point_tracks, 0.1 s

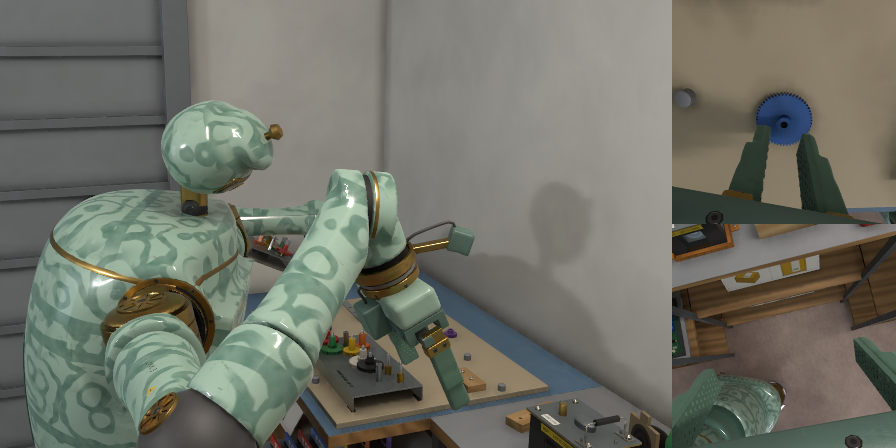R 104 163 857, 38 85 35, 34 22 -91, 110. L -40 193 1784, 0 97 24, 9 24 -97, 23. Base. Camera 680, 0 -97 -24
0: (390.3, 281.0, 0.815)
1: (404.4, 349.4, 0.916)
2: (458.5, 396.9, 0.798)
10: (317.3, 257.3, 1.755)
11: (318.3, 311.1, 1.763)
12: (317.0, 304.6, 1.805)
base: (0.000, 0.000, 0.000)

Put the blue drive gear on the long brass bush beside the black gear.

0: (390.6, 281.2, 0.815)
1: (404.7, 349.6, 0.916)
2: (458.8, 397.1, 0.798)
10: (318.6, 263.7, 1.760)
11: (319.7, 317.3, 1.768)
12: (318.3, 310.6, 1.810)
